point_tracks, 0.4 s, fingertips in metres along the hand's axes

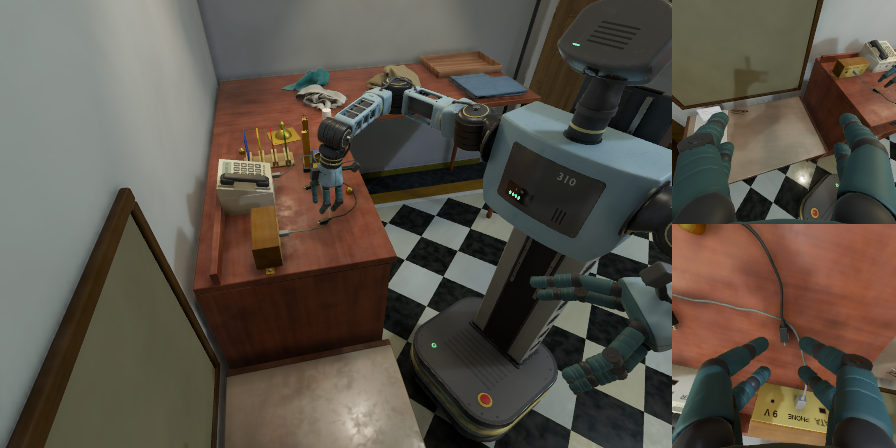R -33 -60 1020, -14 74 65, 42 64 -64, 31, tips 18 -23 131, 19 23 131, -19 24 131, -19 -23 131. L 298 141 470, -81 35 47, 10 -71 70, 112, tips 19 66 131, 19 -66 131, -19 -66 131, -19 66 131. Base. Camera 715, -2 -74 -67
0: (328.9, 166.9, 0.941)
1: (320.2, 196.9, 1.036)
2: (327.3, 207.5, 1.004)
3 thumb: (0.018, -0.023, 0.131)
4 index: (0.019, 0.023, 0.131)
5 middle: (-0.019, 0.024, 0.131)
6 ring: (-0.019, -0.023, 0.131)
10: (671.4, 306.9, 0.414)
11: (542.7, 287.3, 0.516)
12: (577.1, 379.0, 0.424)
13 thumb: (0.019, 0.066, 0.131)
14 index: (0.019, -0.066, 0.131)
15 middle: (-0.019, -0.066, 0.131)
16 ring: (-0.019, 0.066, 0.131)
base: (0.000, 0.000, 0.000)

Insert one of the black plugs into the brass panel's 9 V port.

0: (333.2, 169.1, 0.957)
1: (324.8, 198.5, 1.053)
2: (332.5, 208.8, 1.021)
10: (670.9, 307.4, 0.414)
11: (542.2, 287.7, 0.516)
12: (576.6, 379.6, 0.424)
